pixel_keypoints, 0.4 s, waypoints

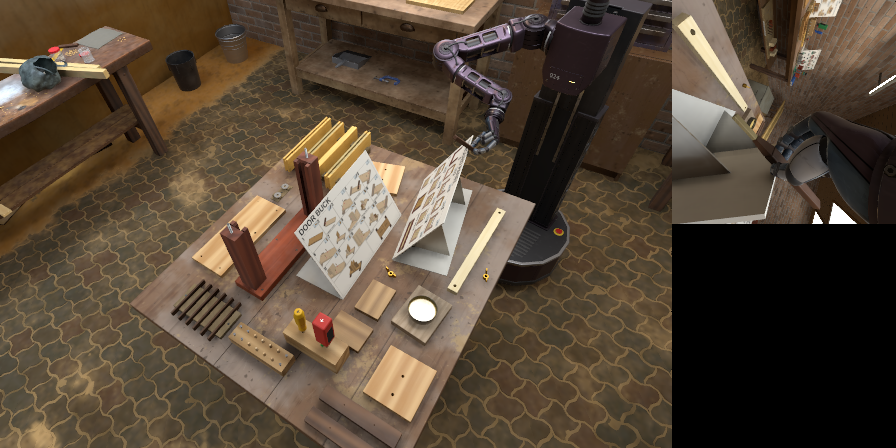R 470 -253 1435, -80 59 14, 38 67 -63, 9, tips 11 27 105, 20 48 105, 5 49 105, -9 35 47, -16 29 49. Base. Camera 1232, -8 -64 -77

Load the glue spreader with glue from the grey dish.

R667354500636385497639390502t503518494i498492496m499492497r500500500l501500500 B499482505
